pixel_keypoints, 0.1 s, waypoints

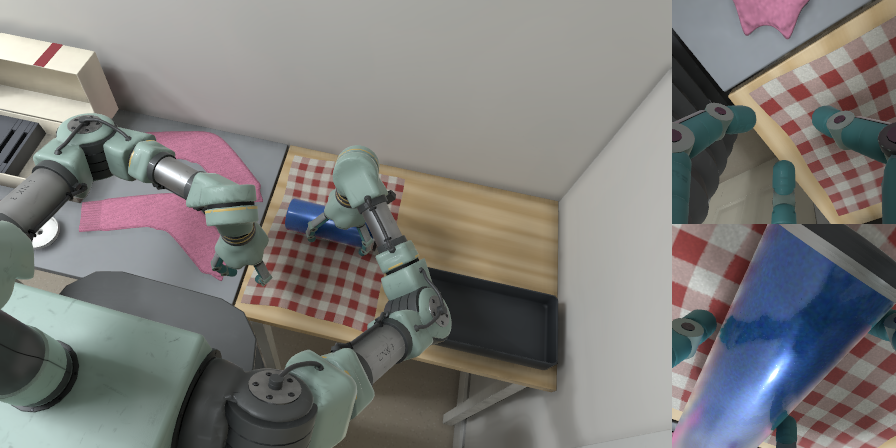R 12 14 1098, -11 46 88, -25 85 -47, 113, tips 0 -60 147, 57 34 146, -57 36 146. L -173 85 976, -4 48 87, 25 -84 48, 46, tips 0 31 146, 27 -16 146, -27 -15 146. Base. Camera 1010, 4 -48 -87

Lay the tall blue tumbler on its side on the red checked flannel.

R512453460514454468496542458t500488499i506503501m493502501 L404522500419539502407587499t500500500i500500500m500500500 B500500500
